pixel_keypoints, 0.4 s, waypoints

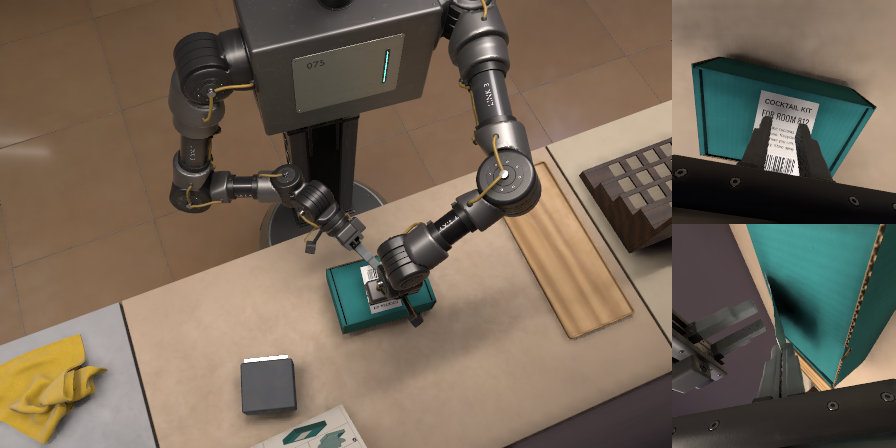R 91 94 1345, 69 71 14, -14 -7 99, 0. L 118 166 1314, -3 30 95, -96 25 -11, 28. Base. Camera 2251, 1 -40 -92

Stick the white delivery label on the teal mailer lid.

R502503515537556518536556512 L556596529540615526558606526 B500500500
